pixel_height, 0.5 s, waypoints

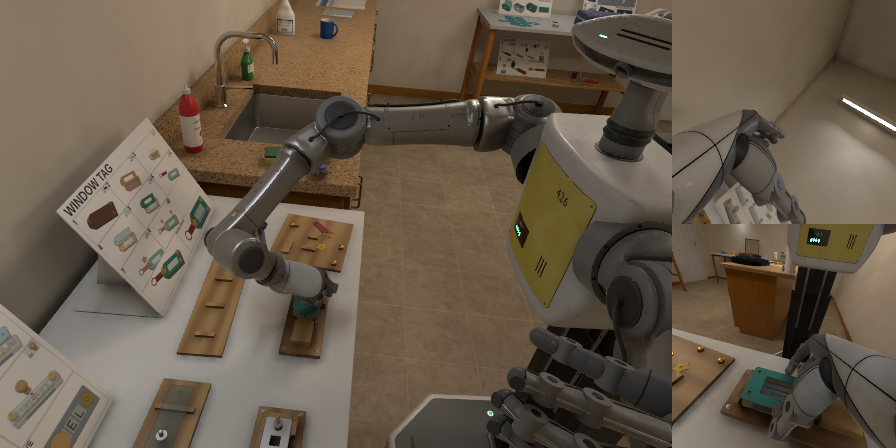R -14 713 711, 6 89 44, 99 1 -14, 30, tips 14 19 124, 17 82 124, 7 48 70, -11 45 62. L 169 274 213, -80 -4 61, 55 37 75, 104, tips 9 10 133, 25 -112 135, 7 -113 135, -11 -113 131. Base. Camera 765, 4 59 80, 100 -6 0

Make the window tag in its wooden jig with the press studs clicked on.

R308293044500500500485t500503500i500496499m500500500r500499501 L536358492500500500500 B500500500
